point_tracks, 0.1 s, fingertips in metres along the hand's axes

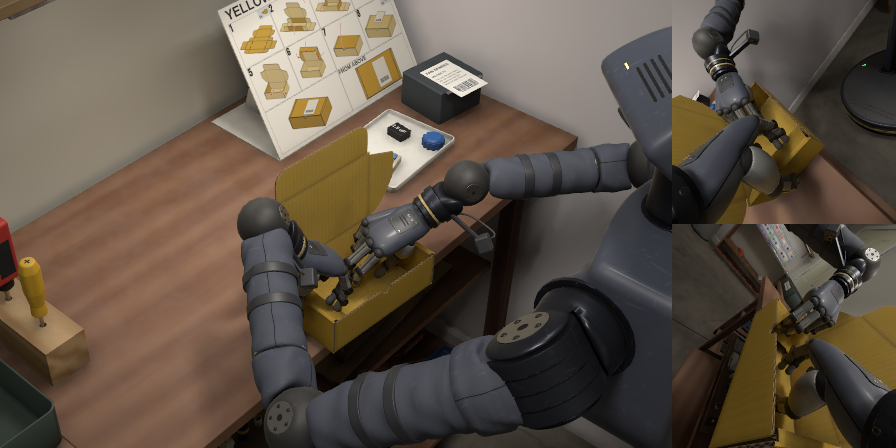R 52 83 1767, -43 63 65, -77 13 -63, 38, tips 14 21 124, 24 74 125, 6 74 125, -10 40 66, -21 39 60. L -30 129 1669, -13 75 64, -85 25 -46, 47, tips 15 -17 125, 24 -81 126, 6 -77 125, -10 -40 66, -21 -39 60. Base. Camera 1227, 1 -76 -64
0: (400.7, 227.3, 1.689)
1: (379.9, 270.7, 1.785)
2: (353.1, 276.2, 1.749)
3 thumb: (0.014, 0.021, 0.124)
4 index: (0.024, 0.074, 0.125)
5 middle: (0.006, 0.074, 0.125)
6 ring: (-0.010, 0.040, 0.066)
7 little: (-0.021, 0.039, 0.060)
10: (325.2, 248.8, 1.592)
11: (296.9, 312.3, 1.654)
12: (334.1, 300.0, 1.685)
13 thumb: (0.015, -0.017, 0.125)
14 index: (0.024, -0.081, 0.126)
15 middle: (0.006, -0.077, 0.125)
16 ring: (-0.010, -0.040, 0.066)
17 little: (-0.021, -0.039, 0.060)
base: (0.000, 0.000, 0.000)

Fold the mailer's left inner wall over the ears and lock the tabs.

0: (399.9, 233.3, 1.701)
1: (382.9, 276.4, 1.800)
2: (350.0, 283.2, 1.755)
3 thumb: (0.020, 0.007, 0.125)
7 little: (-0.022, 0.039, 0.059)
10: (323.4, 250.1, 1.595)
11: (295.5, 313.5, 1.657)
12: (332.0, 301.6, 1.687)
14 index: (0.024, -0.078, 0.126)
16 ring: (-0.010, -0.040, 0.067)
